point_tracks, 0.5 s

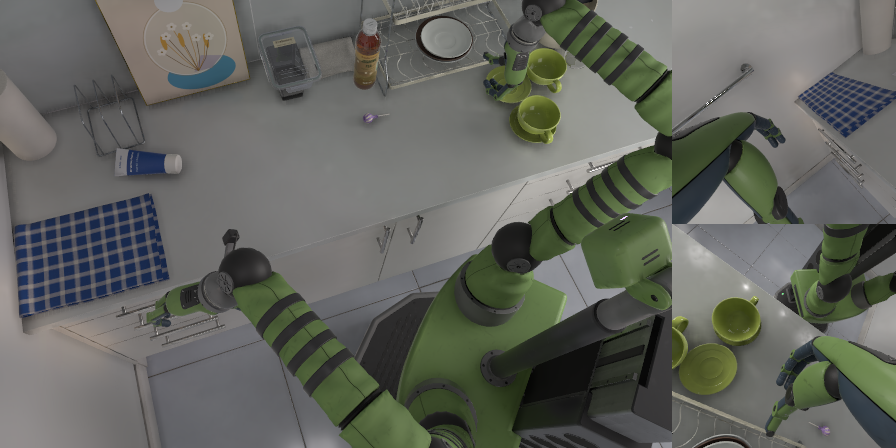R 364 -367 1249, -28 -20 94, 16 95 25, 45, tips 15 10 147, 23 71 144, 7 71 144. L -247 164 982, -2 39 92, 99 -15 8, 118, tips 15 27 141, 23 -110 144, 6 -110 144. Camera 1177, 2 -39 -92
0: (519.7, 63.9, 1.136)
1: (487.6, 53.7, 1.240)
2: (490.0, 82.1, 1.257)
3: (0.015, 0.010, 0.147)
4: (0.023, 0.071, 0.144)
5: (0.007, 0.071, 0.144)
10: (187.0, 293.6, 0.871)
11: (239.6, 305.1, 0.987)
12: (164.9, 316.9, 0.976)
13: (0.015, 0.027, 0.141)
14: (0.023, -0.110, 0.144)
15: (0.006, -0.110, 0.144)

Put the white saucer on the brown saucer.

done
